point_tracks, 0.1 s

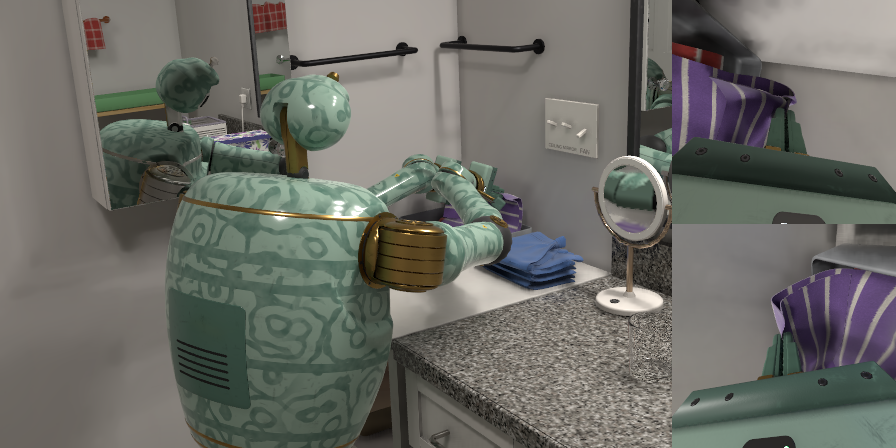R 384 -74 2001, 62 9 78, -27 96 11, 2. L 319 -99 2130, 60 8 79, 26 -96 -9, 2. Base. Camera 1508, -7 -96 -28
0: (471.4, 185.7, 1.907)
1: (498.0, 187.4, 1.999)
2: (495.3, 196.3, 2.002)
10: (437.4, 177.9, 2.035)
11: (462.5, 179.6, 2.129)
12: (460.2, 188.2, 2.131)
base: (0.000, 0.000, 0.000)

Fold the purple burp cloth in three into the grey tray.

0: (471.9, 185.8, 1.908)
1: (498.3, 187.9, 2.000)
2: (495.9, 196.0, 2.002)
10: (437.7, 178.1, 2.035)
11: (462.8, 180.1, 2.129)
12: (460.5, 188.2, 2.131)
